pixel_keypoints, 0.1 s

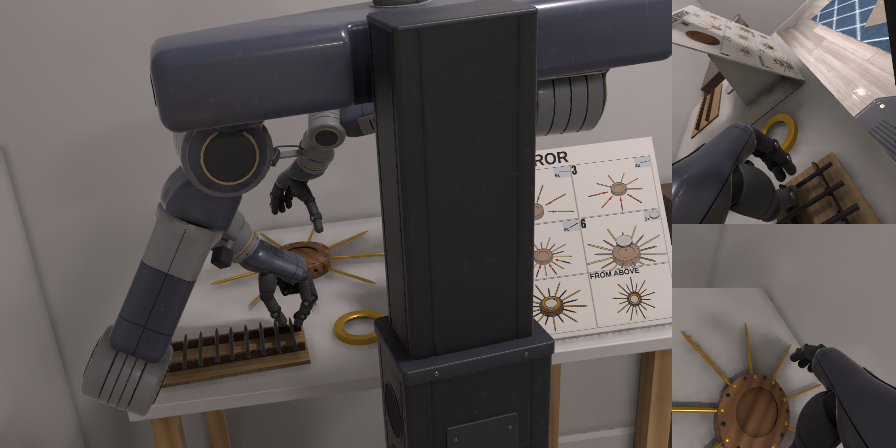R -74 -5 1461, 9 92 37, -58 -25 78, 96, tips 15 -26 115, 21 120 115, 4 120 116, -13 121 113, -28 117 92. L -74 151 1228, 9 90 43, -98 15 -10, 10, tips 15 -34 124, 23 -59 125, 7 -59 125, -10 -41 66, -22 -39 59. Base. Camera 1479, -9 -91 -40

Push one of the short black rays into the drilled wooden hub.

R454416504475517503446493505t500500500i500500500m500501501r500500500l500501499 L445540500t500500500i500500500m500500500r500500500l500500500 B500500500
